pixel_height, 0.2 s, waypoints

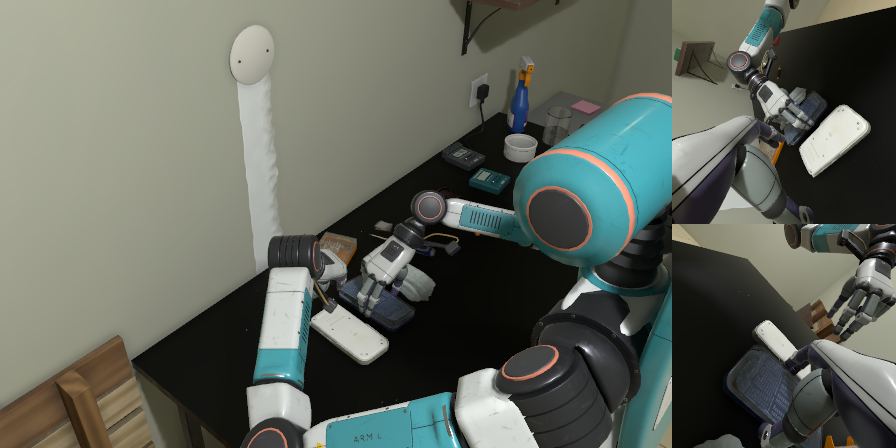R 83 937 1014, -18 98 -1, -70 -13 -71, 74, tips 14 2 122, 23 91 122, 6 91 123, -8 28 64, -17 31 56. L -41 836 919, -26 94 23, -66 0 -75, 92, tips 15 6 122, 24 -100 120, 7 -101 123, -8 -31 78, -18 -32 70. Camera 959, -1 59 81, 100 1 0

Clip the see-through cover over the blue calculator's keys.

R379302018507500494485t502535495i499484501m499481498r500500499l500500501 L318295124500500500501t500501500i500500500m500500500r500500500l500500500
